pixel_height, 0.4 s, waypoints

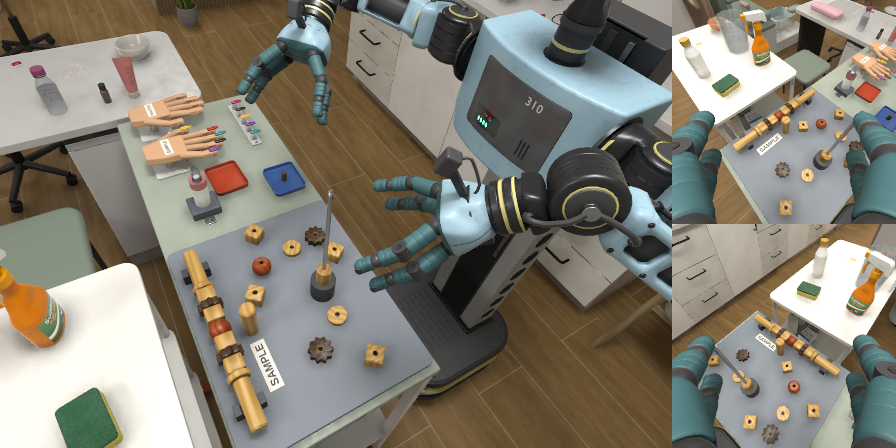R -56 401 571, -29 58 -76, -93 0 36, 112, tips 19 -64 131, 19 65 131, -19 65 131, -19 -65 131. L 85 400 314, -80 57 17, 22 0 98, 112, tips 19 65 131, 19 -65 131, -19 -65 131, -19 65 131. Base. Camera 825, 5 78 63, 100 -7 0

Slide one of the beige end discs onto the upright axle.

R271139337513501496464t500520500i500481500m500481500r500519500 L365260329500534500464t500479500i500520500m500520500r500480500 B500500500
